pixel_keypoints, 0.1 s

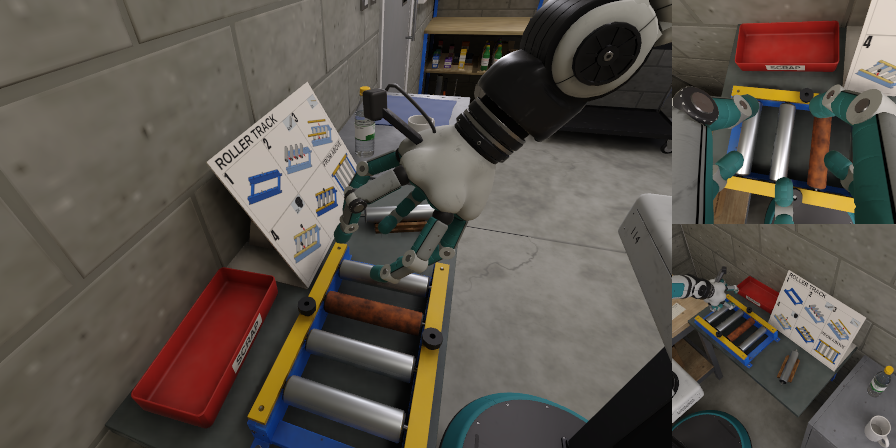R 46 16 401, -57 62 54, 76 15 63, 78, tips 0 -47 147, 45 -14 147, 28 38 147, -28 38 147, -45 -14 147. Base. Camera 527, -5 -77 -63

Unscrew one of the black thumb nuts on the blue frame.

R611440542506533535565546536t500500500i501500500m501500500r499500500l499500500 B500500500
